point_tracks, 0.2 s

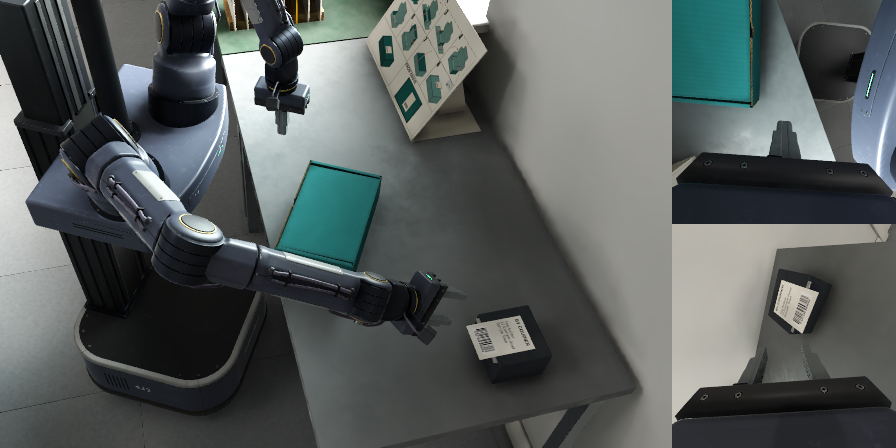R 219 158 1363, 74 15 66, -44 85 30, 48. L -119 -215 1619, -4 63 77, -97 -22 13, 0. Base. Camera 2037, 4 -63 -78
0: (408.0, 301.4, 1.284)
1: (459.7, 291.9, 1.353)
2: (442.0, 321.2, 1.373)
10: (281.0, 85.4, 1.526)
11: (277.5, 126.1, 1.621)
12: (286.0, 127.9, 1.618)
base: (0.000, 0.000, 0.000)

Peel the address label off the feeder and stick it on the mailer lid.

0: (413.4, 310.7, 1.275)
1: (470.8, 304.4, 1.330)
2: (449.3, 328.6, 1.362)
10: (281.0, 85.4, 1.526)
11: (277.5, 126.1, 1.621)
12: (286.0, 128.0, 1.618)
